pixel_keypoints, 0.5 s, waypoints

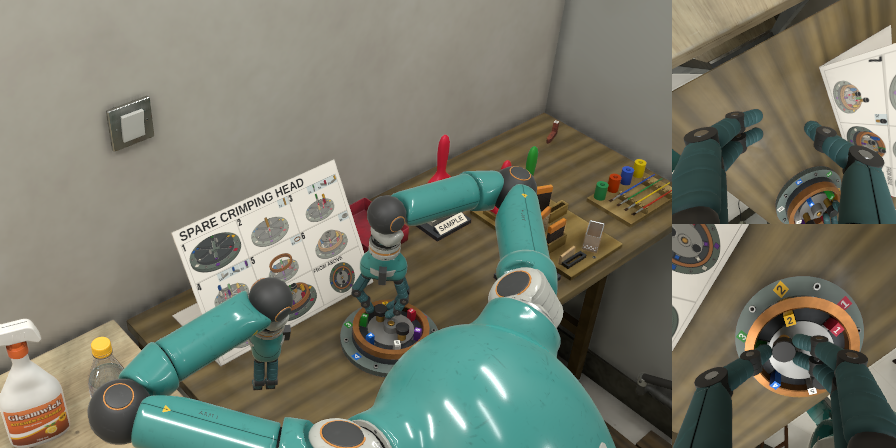R 89 166 1879, -2 78 62, 99 8 -7, 22, tips 0 -22 145, 12 17 146, -12 17 147. L -136 256 1715, -13 57 81, -14 -82 55, 45, tips 0 31 145, 12 -31 146, -12 -31 146. Base. Camera 2172, 2 -78 -63

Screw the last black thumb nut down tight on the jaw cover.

R546555500541617504546628497t500532485i500477490m500476489 L429661500423682501427734499t500500500i500499500m500500500
